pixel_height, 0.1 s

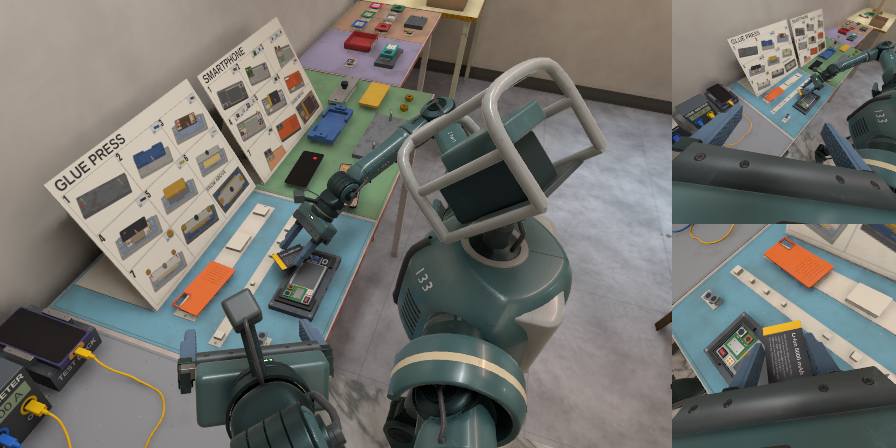R -79 866 844, -58 72 -38, -55 0 83, 57. L -76 440 303, -26 50 82, 97 12 23, 110. Base. Camera 932, 2 67 74, 100 -4 0

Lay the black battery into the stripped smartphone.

R295255064500481500498 L249336492 B500500500
